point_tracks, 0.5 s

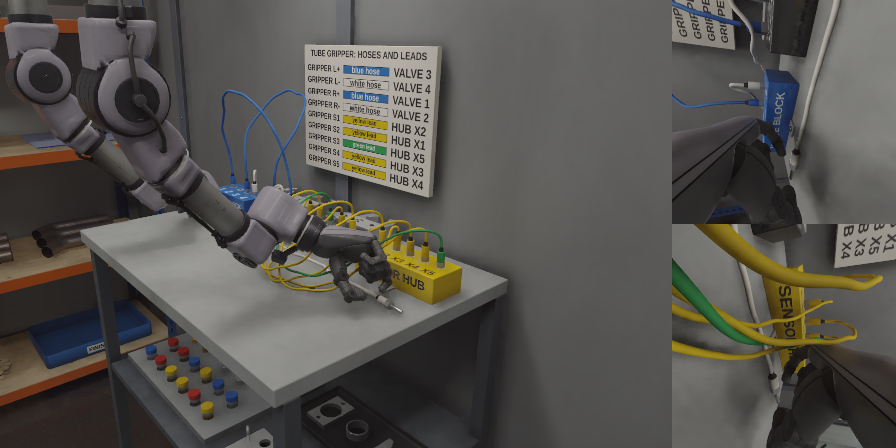R 67 120 907, 48 82 -33, 81 -26 52, 20, tips 15 22 109, 23 71 110, 5 44 74, -11 40 66, -27 38 60. L -357 -42 1375, -49 45 75, -70 31 -64, 23, tips 16 -21 109, 23 -74 110, 5 -44 74, -11 -40 66, -27 -38 60. Base. Camera 1309, 1 -95 -32
0: (340.8, 235.8, 0.946)
1: (365.8, 298.8, 0.896)
2: (384.4, 290.8, 0.917)
3: (0.015, 0.022, 0.109)
4: (0.023, 0.071, 0.110)
5: (0.005, 0.044, 0.074)
6: (-0.011, 0.040, 0.066)
7: (-0.027, 0.038, 0.060)
10: (209.7, 182.6, 1.286)
11: (187.3, 208.8, 1.362)
12: (202.1, 203.9, 1.389)
13: (0.016, -0.021, 0.109)
14: (0.023, -0.074, 0.110)
15: (0.005, -0.044, 0.074)
16: (-0.011, -0.040, 0.066)
17: (-0.027, -0.038, 0.060)
base: (0.000, 0.000, 0.000)

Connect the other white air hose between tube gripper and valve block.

0: (344.9, 236.0, 0.949)
1: (372.7, 298.1, 0.903)
2: (389.0, 290.0, 0.920)
3: (0.016, 0.026, 0.108)
4: (0.023, 0.066, 0.108)
6: (-0.011, 0.040, 0.065)
7: (-0.027, 0.037, 0.060)
10: (212.8, 182.9, 1.292)
11: (192.7, 208.3, 1.373)
12: (204.1, 203.4, 1.395)
13: (0.016, -0.026, 0.108)
14: (0.023, -0.067, 0.110)
17: (-0.027, -0.037, 0.060)
